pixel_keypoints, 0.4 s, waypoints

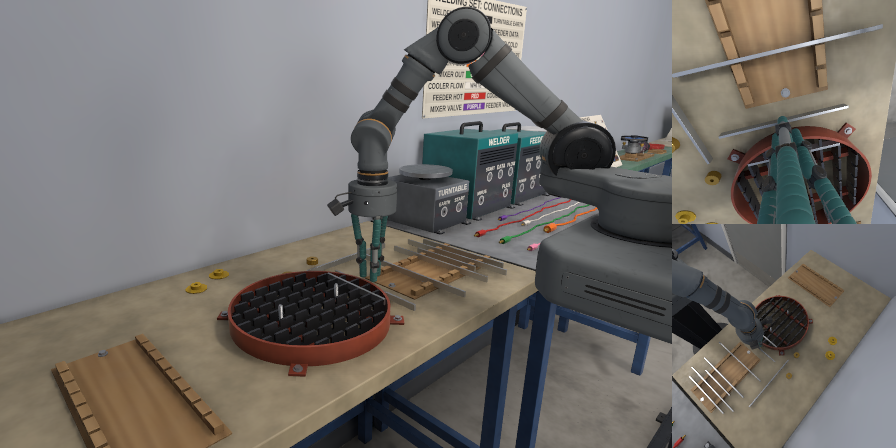R 77 105 983, 1 96 30, 95 9 -31, 20. Base. Camera 440, -1 -95 -30

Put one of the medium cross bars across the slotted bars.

R535510508 B500500500
